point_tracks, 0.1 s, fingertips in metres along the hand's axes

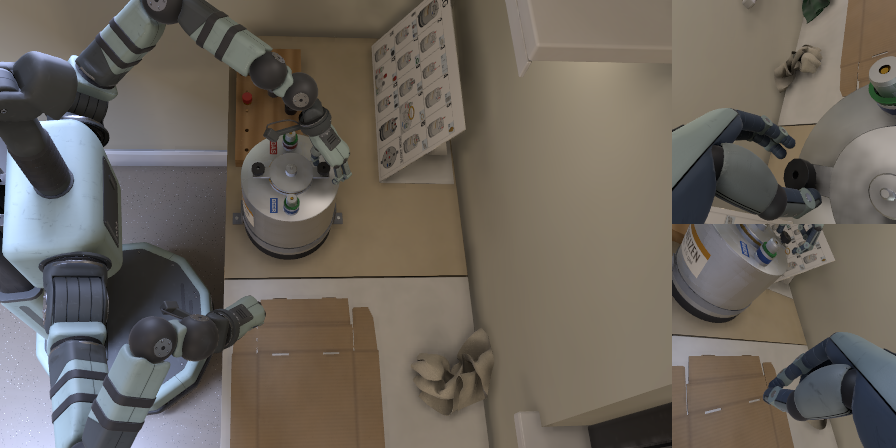R -169 179 1237, -9 40 91, 73 -60 33, 0, tips 13 37 104, 14 46 105, 5 37 57, -8 35 50. L -18 -112 1405, -10 39 92, -77 -61 18, 42, tips 13 -12 105, 20 -66 105, 5 -66 105, -8 -34 55. Base. Camera 2264, 9 -40 -91
0: (240.1, 301.5, 1.127)
1: (238.5, 324.1, 1.234)
2: (247.0, 317.1, 1.240)
3 thumb: (0.013, 0.037, 0.104)
4 index: (0.014, 0.046, 0.105)
5 middle: (0.005, 0.037, 0.057)
6 ring: (-0.008, 0.035, 0.050)
10: (331.4, 140.2, 1.296)
11: (314.7, 160.2, 1.411)
12: (337.7, 177.9, 1.400)
13 thumb: (0.013, -0.012, 0.105)
14 index: (0.020, -0.066, 0.105)
15 middle: (0.005, -0.066, 0.105)
16 ring: (-0.008, -0.034, 0.055)
base: (0.000, 0.000, 0.000)

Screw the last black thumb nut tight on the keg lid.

0: (240.0, 301.4, 1.127)
1: (238.3, 324.1, 1.234)
2: (247.0, 316.9, 1.240)
3 thumb: (0.013, 0.039, 0.103)
4 index: (0.014, 0.044, 0.104)
10: (335.8, 140.4, 1.296)
11: (318.6, 160.3, 1.411)
12: (341.8, 178.1, 1.400)
14 index: (0.020, -0.067, 0.105)
15 middle: (0.005, -0.067, 0.105)
